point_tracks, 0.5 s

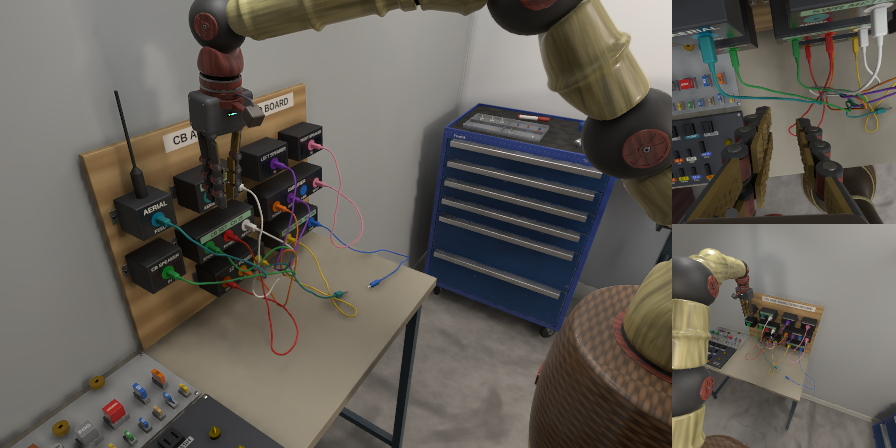R -199 -60 780, -11 82 56, 64 -37 67, 23. Camera 743, 1 -86 -52
0: (221.3, 125.7, 0.713)
1: (213.2, 193.4, 0.766)
2: (233.1, 185.7, 0.795)

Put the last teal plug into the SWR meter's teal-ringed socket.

0: (299.6, 160.5, 0.791)
1: (282.9, 218.4, 0.844)
2: (304.7, 217.7, 0.857)
